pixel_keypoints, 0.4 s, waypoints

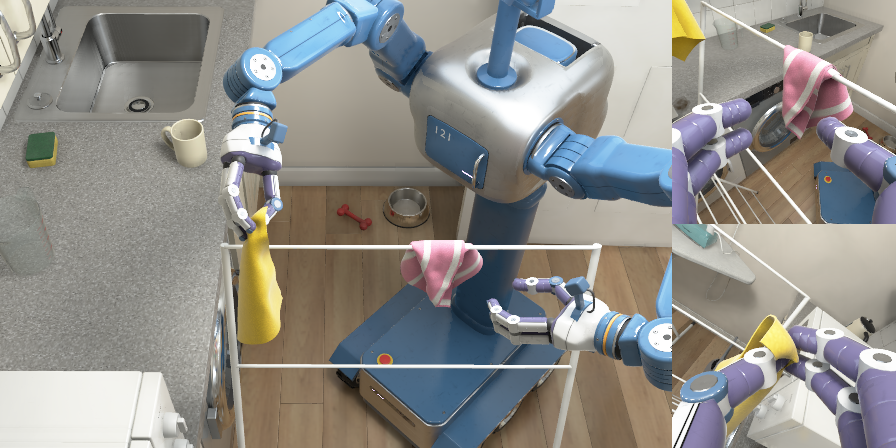R -117 4 1038, 3 95 -31, -78 -17 -60, 0, tips 0 -3 145, 12 10 144, -12 6 149. L 256 110 1089, -69 -23 69, 67 -54 50, 46, tips 0 32 146, 12 -31 147, -12 -31 147. Camera 1304, 0 -66 -76

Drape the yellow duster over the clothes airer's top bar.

R421380506429498508417495508t500515492i500496499m500482492 L747649500683592499660629501t500500500i500500500m500500500
